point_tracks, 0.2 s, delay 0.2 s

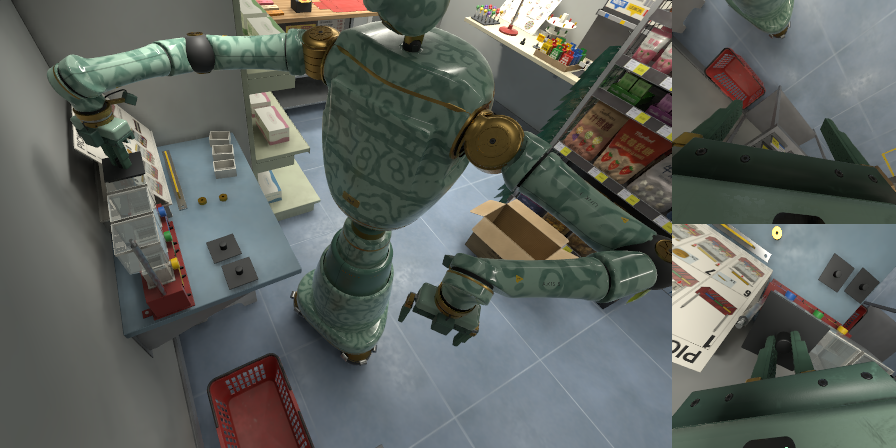R -534 -155 815, -10 63 77, 95 30 -13, 20. L 199 221 699, -11 63 77, 91 37 -17, 110. Base. Camera 1680, 10 -63 -77
0: (97.3, 118.2, 0.723)
1: (112.7, 158.3, 0.818)
2: (126.7, 162.8, 0.813)
10: (449.9, 301.7, 0.606)
11: (458.4, 339.8, 0.688)
12: (399.6, 314.0, 0.710)
base: (0.000, 0.000, 0.000)

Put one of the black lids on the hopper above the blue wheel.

0: (93.9, 119.9, 0.722)
1: (112.8, 160.9, 0.816)
2: (119.8, 163.1, 0.814)
10: (450.1, 301.5, 0.607)
11: (458.5, 339.6, 0.688)
12: (399.7, 313.9, 0.710)
